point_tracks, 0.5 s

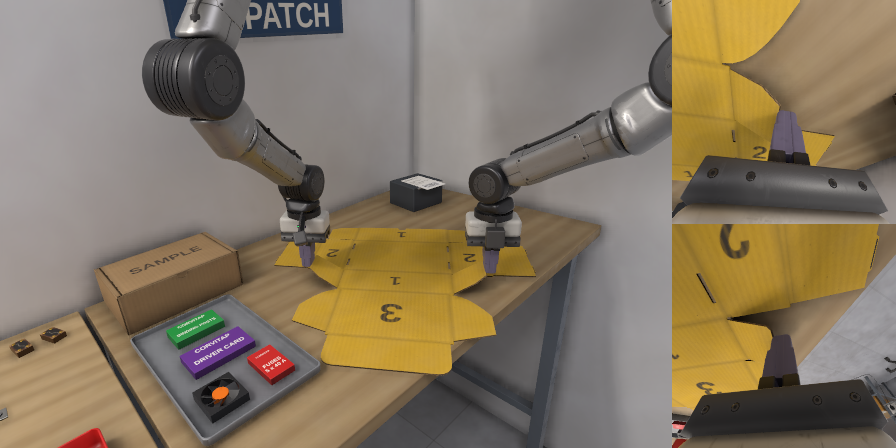R 308 79 838, 8 92 38, 98 0 -21, 0. L -60 74 912, 5 92 40, -98 -3 20, 0. Base. Camera 1321, -6 -92 -39
0: (492.7, 206.6, 0.792)
1: (483.4, 262.6, 0.840)
2: (494.0, 262.8, 0.836)
10: (302.6, 205.5, 0.865)
11: (302.8, 256.7, 0.914)
12: (311.7, 257.1, 0.910)
base: (0.000, 0.000, 0.000)

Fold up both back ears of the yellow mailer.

0: (512.9, 208.0, 0.784)
1: (490.8, 262.3, 0.836)
2: (501.3, 264.2, 0.833)
10: (286.3, 206.4, 0.873)
11: (297.0, 257.6, 0.917)
12: (305.6, 256.5, 0.912)
